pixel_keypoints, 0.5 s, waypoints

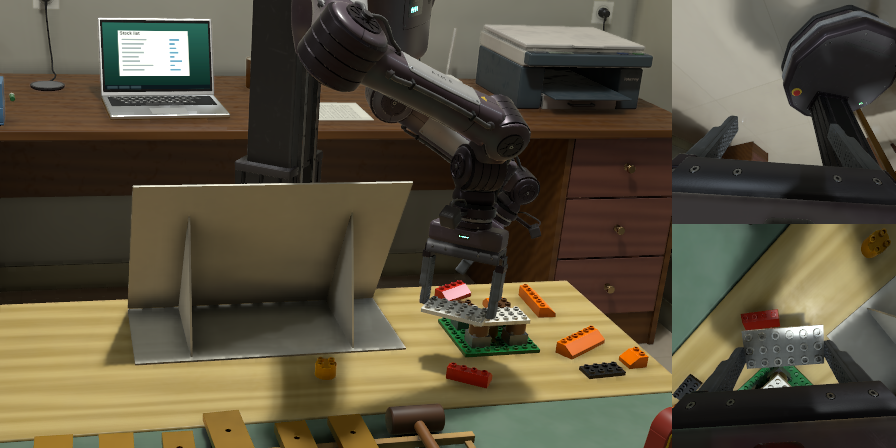R 185 119 1543, -12 97 20, -91 -19 37, 95. L 281 80 2248, -55 78 28, -16 23 -96, 110. Base. Camera 1472, 6 -94 -34

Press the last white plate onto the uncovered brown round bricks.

R649473562676583577612582543 L658489500 B500500500
